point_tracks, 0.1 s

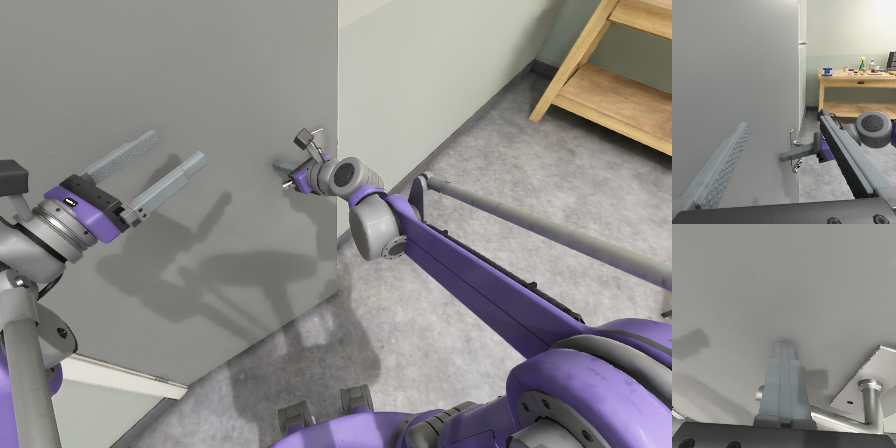R -124 -129 687, -66 -26 70, 67 -62 40, 0. L -218 -97 419, 51 -68 52, 86 40 -32, 80. Camera 1550, 0 -54 -84
0: (312.0, 172.1, 0.603)
1: (274.8, 166.4, 0.683)
2: (281.7, 161.4, 0.691)
10: (88.0, 209.0, 0.356)
11: (198.3, 162.5, 0.403)
12: (146.1, 137.9, 0.435)

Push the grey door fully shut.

0: (302.3, 160.0, 0.616)
1: (267.5, 157.0, 0.698)
2: (274.3, 152.1, 0.706)
10: (87.9, 208.4, 0.357)
11: (198.0, 162.1, 0.404)
12: (146.0, 137.7, 0.436)
